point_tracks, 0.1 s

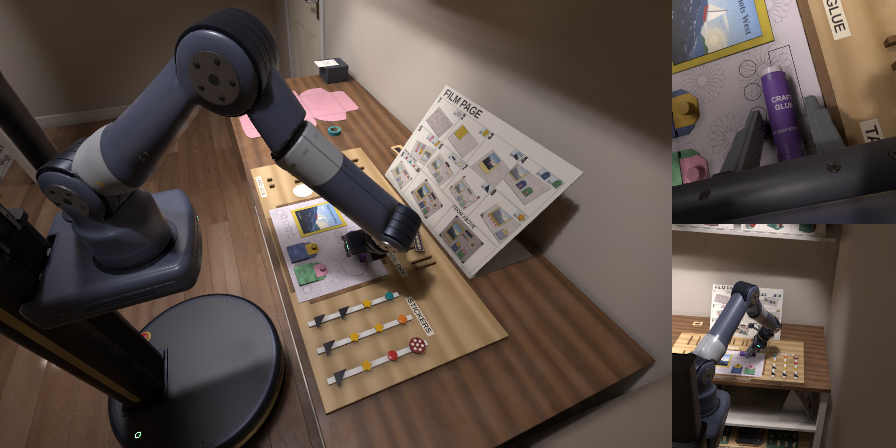R 52 49 733, -22 19 96, 93 -25 26, 40. Base. Camera 594, 1 -70 -72
0: (374.1, 236.3, 0.618)
1: (345.2, 247.0, 0.725)
2: (368.3, 240.4, 0.741)
base: (0.000, 0.000, 0.000)

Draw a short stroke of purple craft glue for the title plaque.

0: (373.7, 236.2, 0.618)
1: (345.0, 246.9, 0.725)
2: (368.2, 240.2, 0.741)
